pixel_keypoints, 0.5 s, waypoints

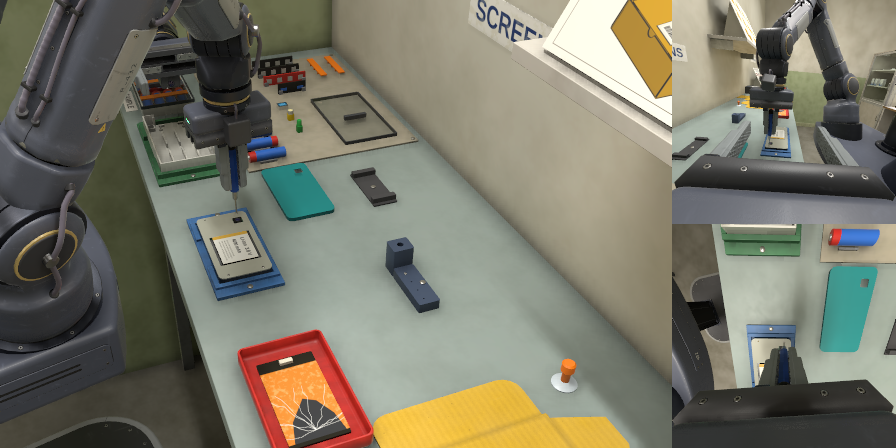R -148 -65 1066, -1 82 58, 89 -26 38, 12. L -242 -220 1134, 37 54 -76, -93 20 -31, 94. Base. Camera 640, 1 -82 -58

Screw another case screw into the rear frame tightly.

R391322500392430511402437490 L327243499306294499379277500 B500501500
